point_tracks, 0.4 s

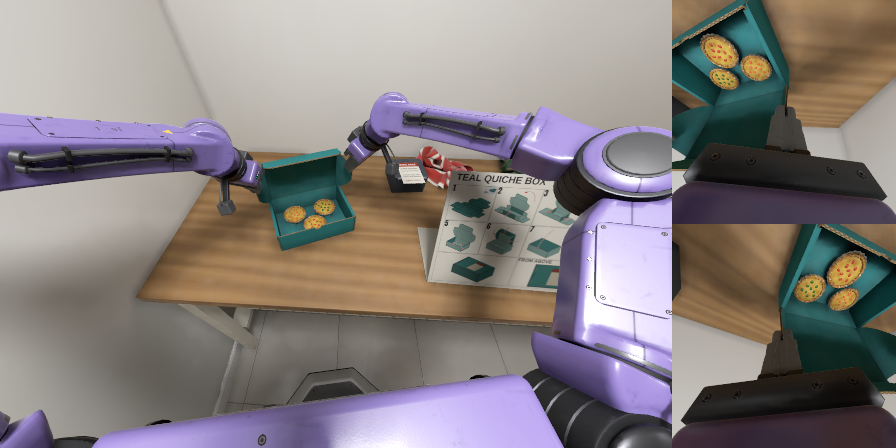R 41 -168 644, -34 26 91, -67 61 -42, 2. L -210 -96 586, 4 16 99, -98 -19 7, 2. Base. Camera 583, 0 -63 -78
0: (369.0, 139.8, 0.536)
1: (351.7, 162.7, 0.649)
2: (346.8, 166.5, 0.640)
10: (232.1, 167.6, 0.468)
11: (250.6, 185.4, 0.587)
12: (258.6, 186.9, 0.585)
base: (0.000, 0.000, 0.000)

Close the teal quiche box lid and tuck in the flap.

0: (368.3, 143.2, 0.521)
1: (357.0, 165.3, 0.639)
2: (350.8, 167.2, 0.634)
10: (261.8, 162.6, 0.475)
11: (268.7, 182.8, 0.592)
12: (276.4, 182.2, 0.594)
